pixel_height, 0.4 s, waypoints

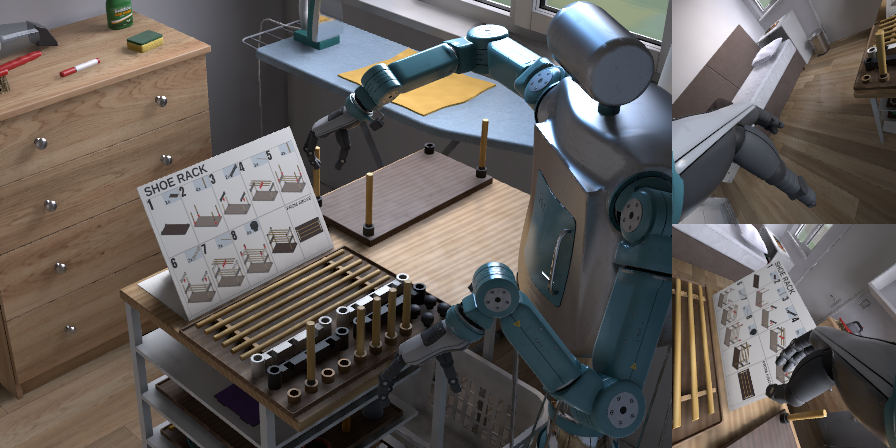R -16 1122 2095, -4 100 3, -99 -5 11, 31, tips 15 24 125, 23 70 125, 6 70 126. L 138 1128 1335, 0 100 0, 98 0 17, 96, tips 15 12 123, 21 -106 124, 4 -106 125. Base. Camera 1362, 0 52 85, 100 0 0

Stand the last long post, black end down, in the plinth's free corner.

R323197237499499498499t500500500i500500500m500500500 L420390234500500500500 B500500500
